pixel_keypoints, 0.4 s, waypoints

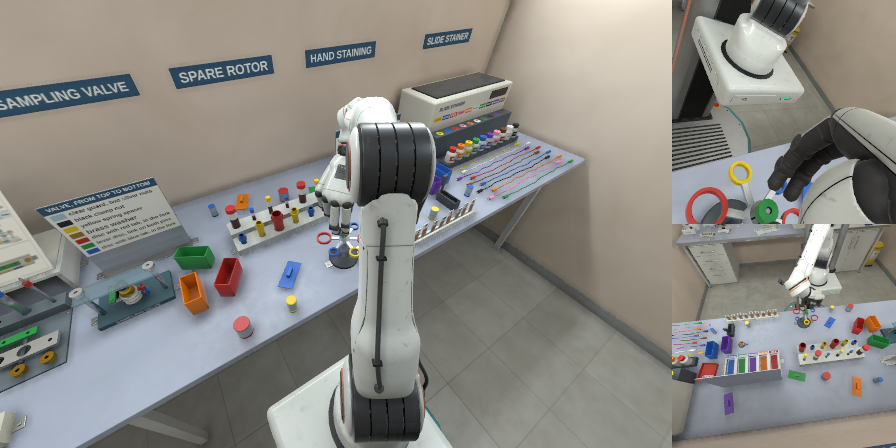R 27 -3 770, -1 71 70, -34 66 -67, 31, tips 17 40 176, 35 93 178, 9 93 178, -14 60 81, -31 59 73. Base. Head -32 45. Camera 702, 0 -71 -70

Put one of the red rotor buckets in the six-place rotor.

R506434510507472518504494500t504490501i499508500m500509500r500495510l502497510 B500500500
